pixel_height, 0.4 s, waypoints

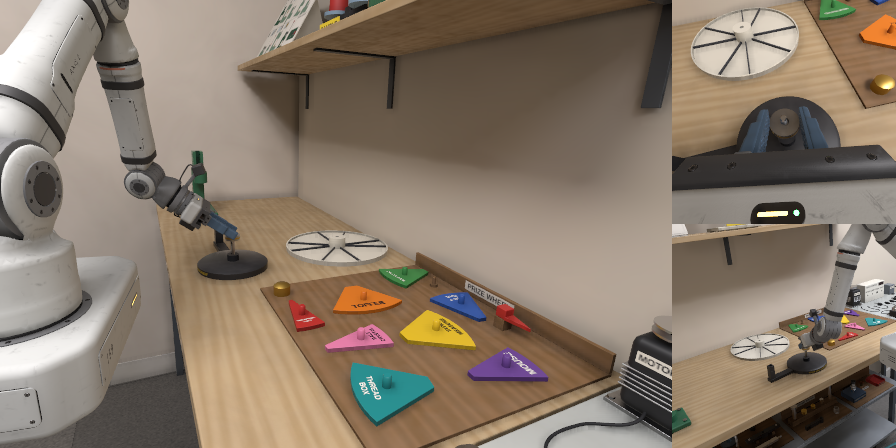R -246 280 941, 78 58 23, 28 0 -96, 35. Camera 374, 1 26 97, 100 -3 0

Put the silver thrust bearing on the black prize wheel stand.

R231235083500500500490
